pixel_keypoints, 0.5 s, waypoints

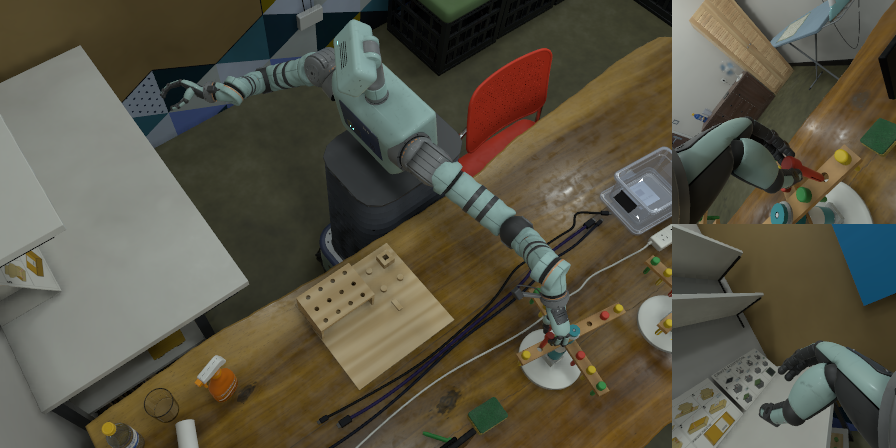R -510 -375 1917, -80 60 -6, -59 -76 28, 42, tips 13 12 104, 18 67 105, 3 67 105. L 525 275 1546, 3 50 87, -43 -78 46, 13, tips 13 -25 104, 18 -51 105, 4 -52 105. Base. Camera 1809, -3 -50 -87

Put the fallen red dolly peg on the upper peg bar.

R365281500339328499327302501i500500500m500500500 L720643512705665509710676513t501490497i499506498m499505499 B500500500
